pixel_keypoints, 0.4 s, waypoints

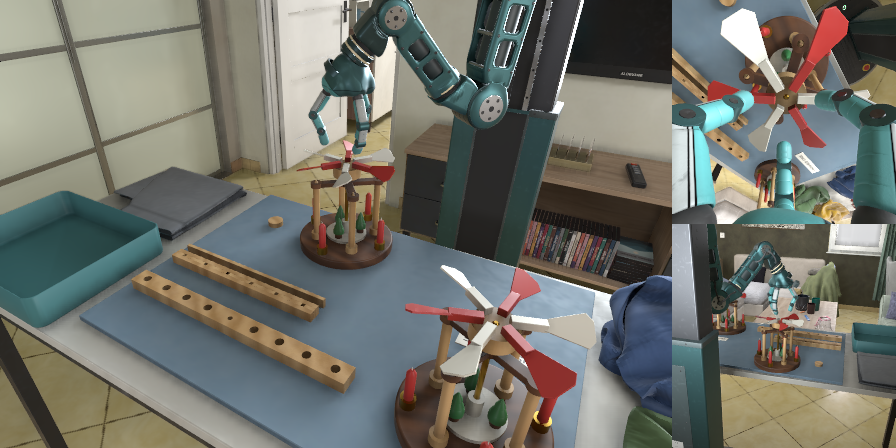R 22 -169 876, -2 86 51, 99 7 -8, 71, tips 0 -44 152, 38 22 152, -38 22 152. Base. Camera 566, 1 -86 -52

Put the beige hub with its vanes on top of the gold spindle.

R511244471483340472532344470t500500500i500500500m500500500 B500500500
